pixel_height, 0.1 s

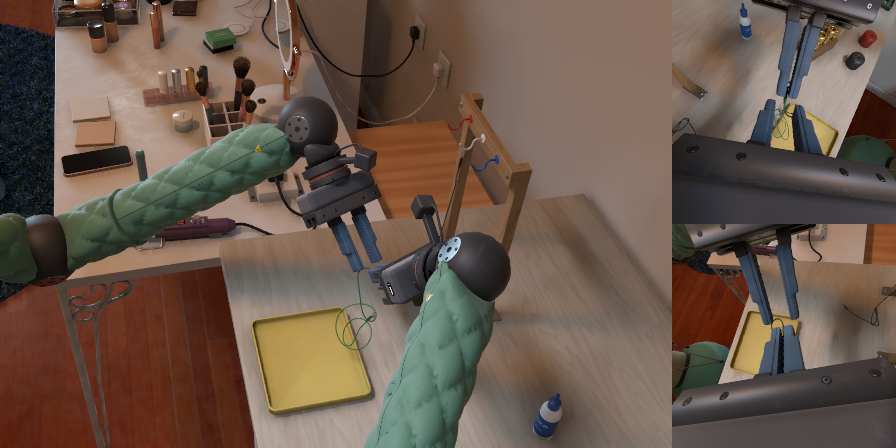R 104 791 754, -45 68 58, 80 1 60, 3. L 82 792 783, 43 69 -59, -80 0 -59, 22. Camera 994, 3 68 73, 100 -5 0

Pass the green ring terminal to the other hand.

R380272203500500500497 L366263196500501500500
